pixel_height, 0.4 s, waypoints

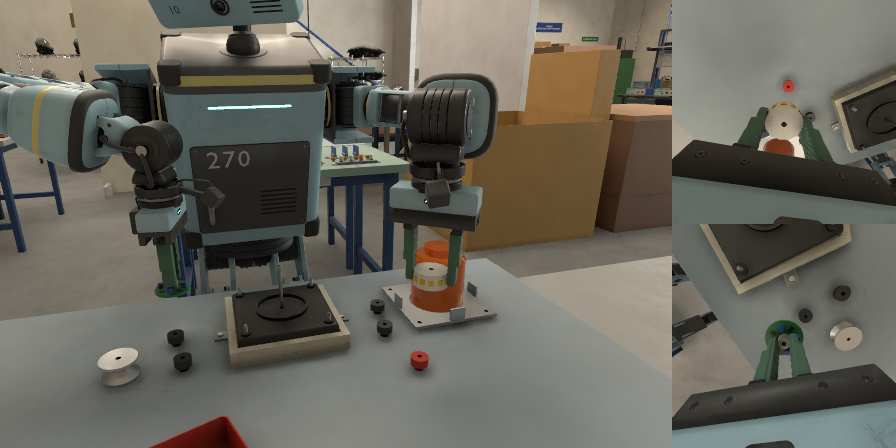R -269 303 661, 0 100 0, 11 0 -99, 16. L 128 258 565, 0 100 0, -91 0 41, 45. Base. Camera 404, 0 31 95, 100 1 0

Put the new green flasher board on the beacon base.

R267241157499542500484 L430271146500500500490 B500500500
